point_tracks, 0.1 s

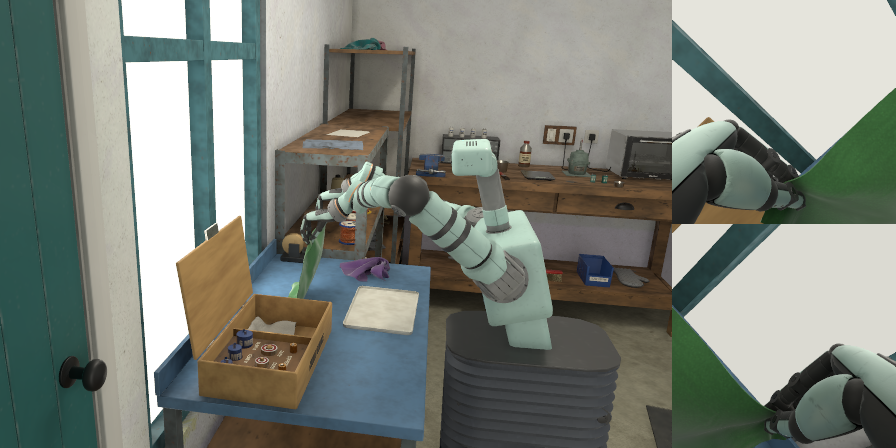R -42 -19 1840, -29 87 39, -94 -34 7, 0, tips 10 35 105, 18 40 105, 3 40 105. L -75 44 1668, -28 87 40, 94 33 -7, 0, tips 11 -34 106, 19 -42 106, 2 -41 106. Base. Camera 758, 3 -96 -28
0: (332.5, 182.6, 1.792)
1: (324.5, 218.1, 1.839)
2: (318.6, 215.9, 1.840)
3: (0.010, 0.035, 0.105)
4: (0.018, 0.040, 0.105)
5: (0.003, 0.040, 0.105)
10: (320.1, 201.0, 1.620)
11: (312.1, 239.6, 1.668)
12: (305.5, 237.3, 1.669)
13: (0.011, -0.034, 0.106)
14: (0.019, -0.042, 0.106)
15: (0.002, -0.041, 0.106)
base: (0.000, 0.000, 0.000)

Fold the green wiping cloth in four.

0: (336.8, 187.4, 1.794)
1: (329.7, 223.0, 1.840)
2: (323.7, 221.0, 1.842)
3: (0.015, 0.057, 0.095)
4: (0.015, 0.025, 0.097)
5: (0.004, 0.033, 0.102)
10: (325.2, 206.6, 1.622)
11: (317.9, 245.3, 1.669)
12: (311.2, 243.0, 1.671)
13: (0.015, -0.060, 0.095)
14: (0.015, -0.026, 0.098)
15: (0.004, -0.032, 0.101)
